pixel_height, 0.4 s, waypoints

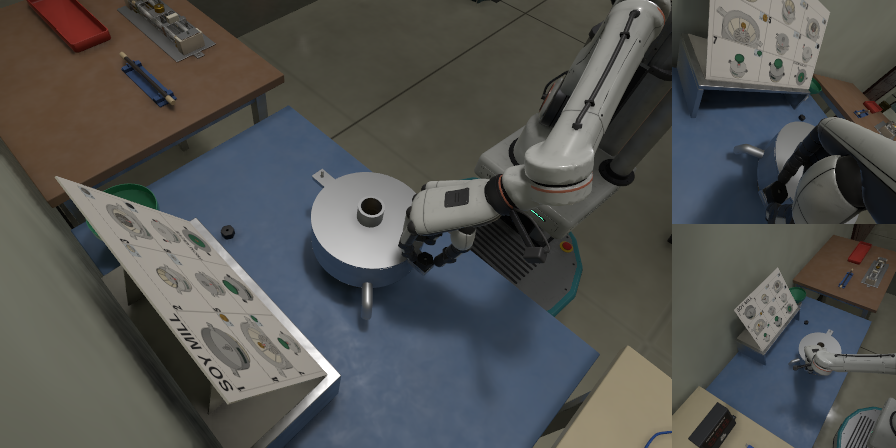R 198 727 424, 0 100 0, -98 0 20, 16, tips 21 40 177, 22 91 178, 10 63 99, -14 58 88, -31 58 79. Base. Camera 888, 3 83 56, 100 -4 0

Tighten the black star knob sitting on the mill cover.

R425255162500500500492t479508500i521493500m500500499r500500500l500500500 B500500500
